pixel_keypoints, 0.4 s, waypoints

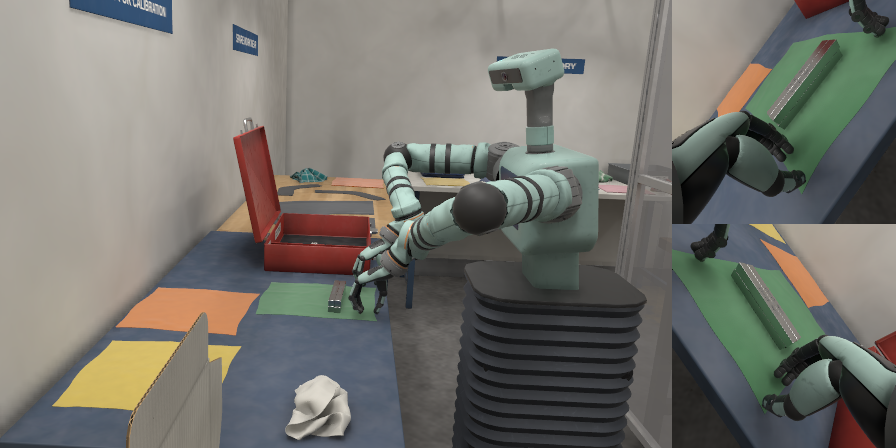R 89 150 1588, -3 97 23, -98 1 -18, 22, tips 13 22 104, 18 57 105, 3 57 105. L 76 194 1397, -4 97 23, 97 9 -23, 22, tips 13 -22 104, 18 -57 105, 3 -57 105. Base. Camera 528, 4 -97 -23

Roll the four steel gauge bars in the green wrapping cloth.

R534525501540590501522591500t500500500i500500500m500500500 L532557502541634501520629503t500500500i500500500m500500500 B500500500
